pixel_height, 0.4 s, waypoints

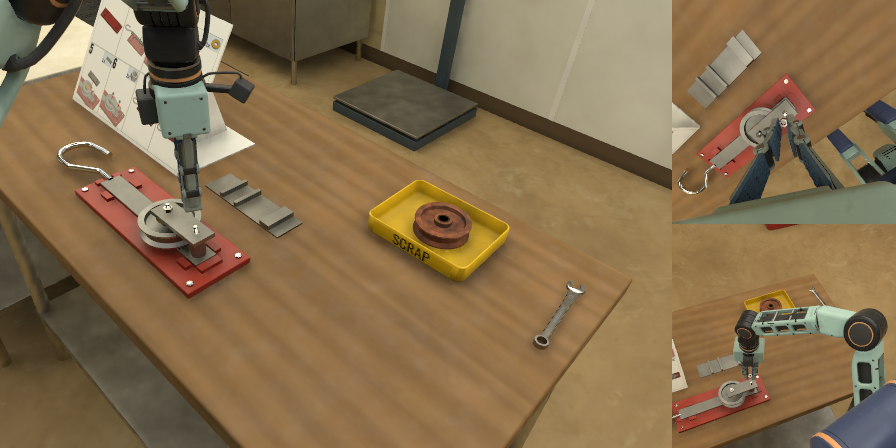R -181 485 645, -1 100 0, 36 0 -93, 12. Base. Camera 619, 4 63 77, 100 -6 0

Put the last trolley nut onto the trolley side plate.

R190195130500500500488 B500500500
